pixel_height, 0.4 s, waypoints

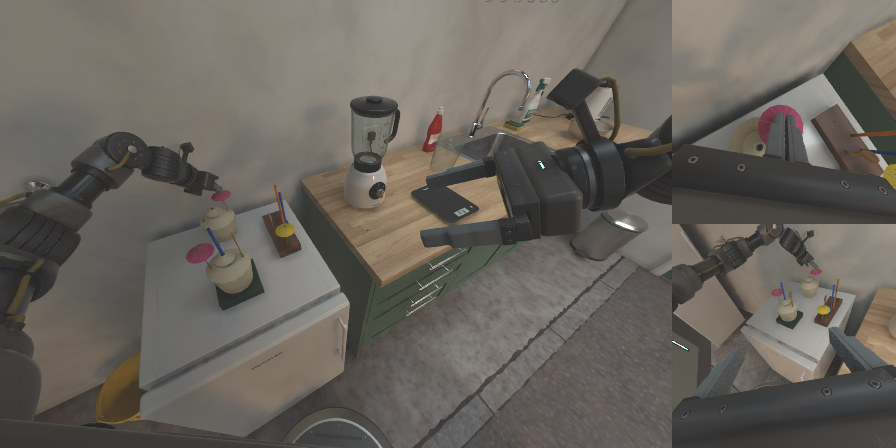R 129 188 227, -82 50 28, 32 0 95, 110. L -404 446 631, 14 77 62, 97 0 -23, 2. Camera 641, 0 70 72, 100 0 0

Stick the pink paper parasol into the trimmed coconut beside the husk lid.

R434205453500500500500 L217188192500500500498
